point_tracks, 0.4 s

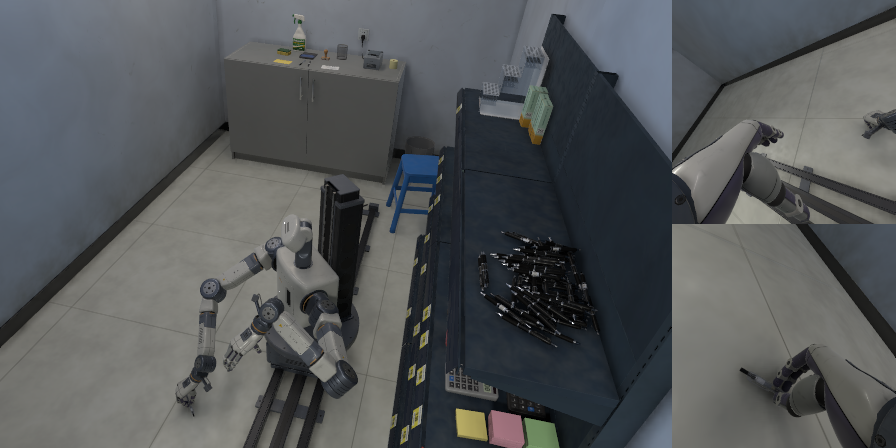R -648 785 2052, -3 80 60, -89 25 -38, 5, tips 13 35 125, 24 54 125, 6 55 125, -9 40 60, -21 40 54. L -322 460 1617, -7 81 58, 87 -24 44, 96, tips 15 12 123, 21 -106 124, 4 -106 125, -13 -107 122, -28 -104 102. Base. Camera 1890, 6 -81 -58
0: (183.1, 385.4, 1.981)
1: (190.4, 400.5, 2.057)
2: (184.7, 402.7, 2.048)
3: (0.013, 0.035, 0.125)
4: (0.024, 0.054, 0.125)
5: (0.006, 0.055, 0.125)
6: (-0.009, 0.040, 0.060)
7: (-0.021, 0.040, 0.054)
10: (240.2, 332.2, 1.548)
11: (257.7, 349.7, 1.642)
12: (225.7, 361.9, 1.592)
13: (0.015, 0.012, 0.123)
14: (0.021, -0.106, 0.124)
15: (0.004, -0.106, 0.125)
16: (-0.013, -0.107, 0.122)
17: (-0.028, -0.104, 0.102)
base: (0.000, 0.000, 0.000)

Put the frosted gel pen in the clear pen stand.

0: (182.6, 382.0, 1.968)
1: (189.4, 397.6, 2.044)
2: (184.7, 399.4, 2.036)
3: (0.016, 0.050, 0.121)
4: (0.022, 0.047, 0.123)
5: (0.006, 0.048, 0.122)
6: (-0.010, 0.041, 0.057)
7: (-0.021, 0.040, 0.052)
10: (240.2, 332.3, 1.547)
11: (257.7, 349.7, 1.642)
12: (225.8, 361.9, 1.592)
